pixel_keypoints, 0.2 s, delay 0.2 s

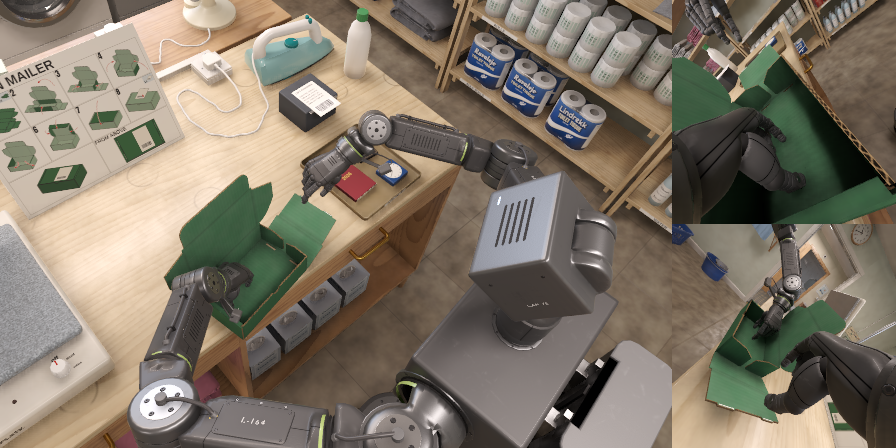R -48 -61 1188, -38 58 72, -72 31 -63, 27, tips 12 11 104, 13 66 105, 5 36 62, -8 34 55, -18 33 50. L -209 151 1171, -9 55 83, -49 70 -52, 32, tips 13 -8 104, 12 -69 105, 6 -37 61, -8 -34 55, -18 -33 49. Base. Camera 1945, 9 -56 -83

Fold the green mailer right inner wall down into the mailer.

R518409534499450532490462535t501501500i500499500m500500500r500500500l500500500 L400567508396623505412591509t500505500i500493500m500500500r500500500l500500500 B500500500
